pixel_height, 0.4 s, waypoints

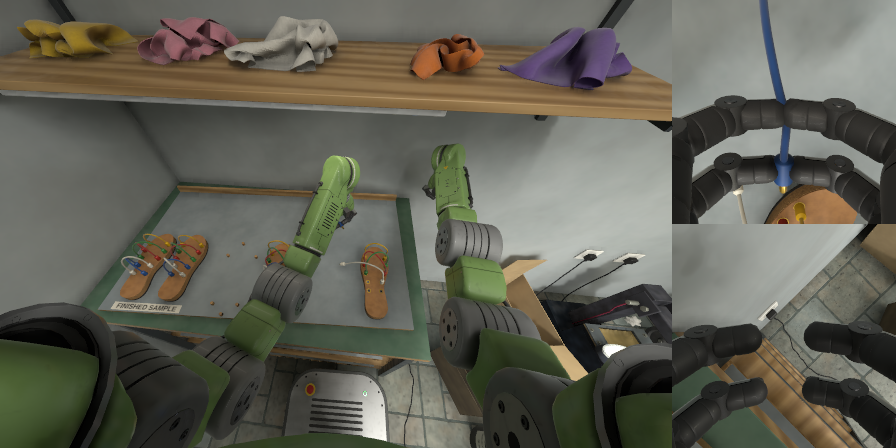R 403 618 615, 32 91 28, 66 0 -76, 22, tips 18 -19 131, 18 19 131, -18 18 131, -18 -18 131. L 4 606 487, -3 98 17, 84 -7 54, 0, tips 19 5 130, 18 -5 130, -18 -10 129, -18 11 129. Base. Camera 727, 0 79 62, 100 0 0

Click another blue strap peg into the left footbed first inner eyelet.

R439197109500500500500i500500500m500500500r500500500 L332203242541467499500t499476478i500535462m500535468r500466468 B500500500
